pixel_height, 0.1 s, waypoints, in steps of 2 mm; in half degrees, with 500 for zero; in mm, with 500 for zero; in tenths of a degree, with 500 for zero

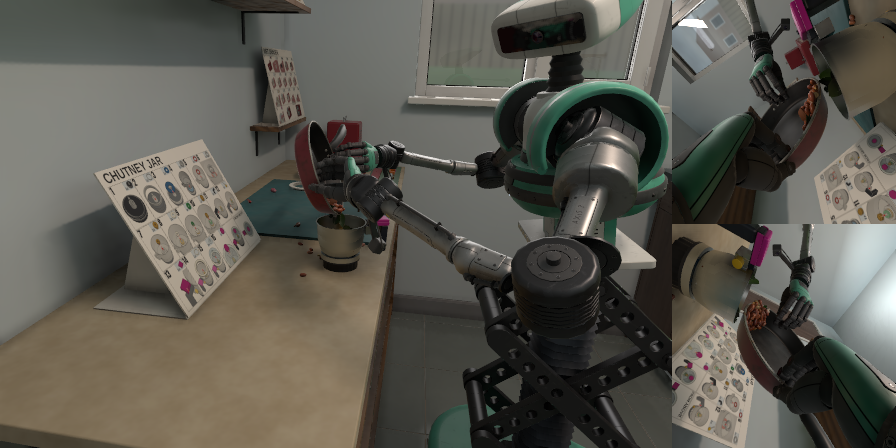R 1 239 1164, -97 10 -21, 19 -22 -96, 0, tips 16 41 124, 21 53 126, 4 52 125, -13 55 122, -27 53 108. L -36 236 960, -87 12 49, -47 15 -87, 0, tips 16 -40 124, 22 -52 126, 4 -52 125, -12 -53 120, -27 -58 109. Base. Camera 1244, 1 32 95, 100 -3 0

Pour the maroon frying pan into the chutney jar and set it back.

R334167503500499500500t504538477i498478489m501491495r501497499 L316184504500500499501t504464480i497519492m501510494r500503499l500500500 B499500500
